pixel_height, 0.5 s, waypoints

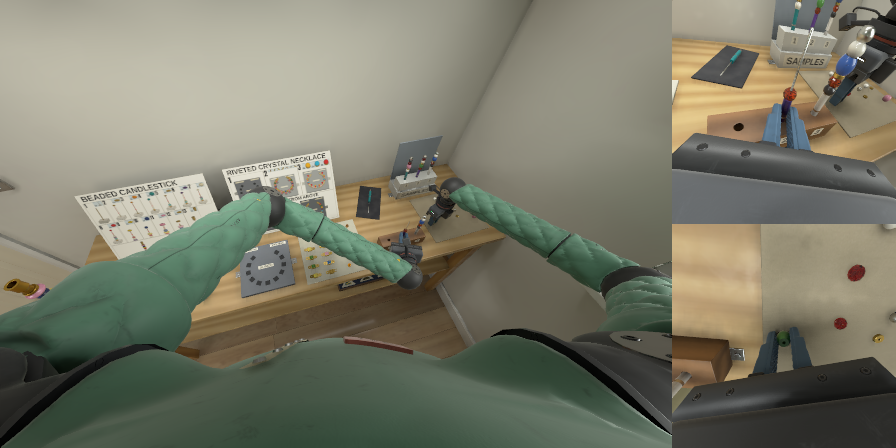R 429 824 570, 0 100 0, 83 0 56, 18. L 269 776 465, 16 33 93, 98 0 -17, 10. Base. Camera 847, 0 83 56, 100 0 0

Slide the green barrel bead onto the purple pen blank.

R428205196500500500496 L402235070499500500491 B500500500
